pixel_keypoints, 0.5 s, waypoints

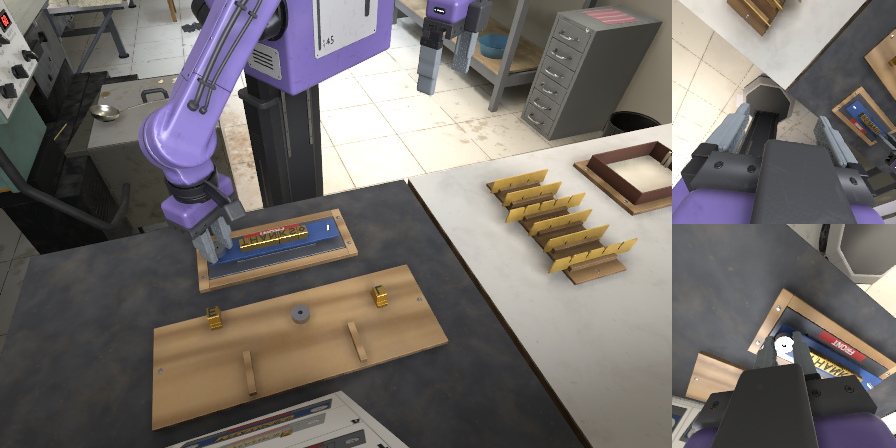R -196 37 651, 2 70 71, 51 -62 60, 26. L 178 -246 654, 1 70 71, -68 53 -51, 94. Base. Camera 526, -1 -70 -71

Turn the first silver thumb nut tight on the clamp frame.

R361449500368539514390527488 L622155500 B500500500
